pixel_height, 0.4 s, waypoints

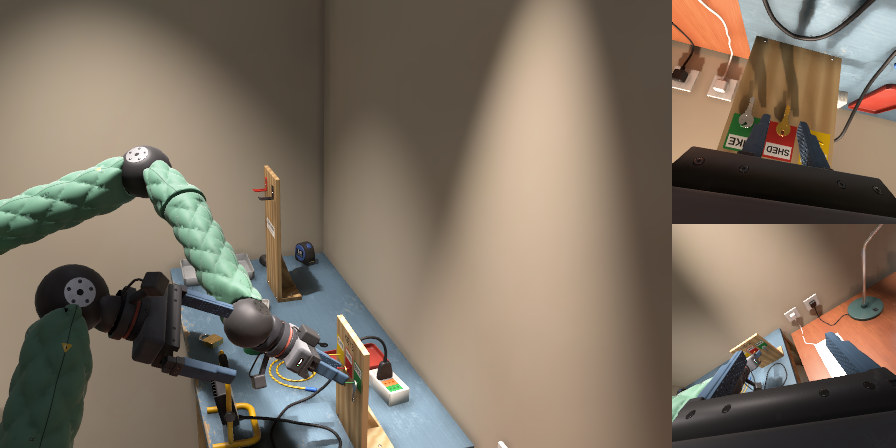R -150 476 840, 85 44 29, 15 32 -93, 110. L 10 710 1140, 77 60 20, -27 3 96, 38. Base. Camera 863, 0 34 94, 100 -1 0

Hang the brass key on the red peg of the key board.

R223340387 L334370155500500500500 B499500500
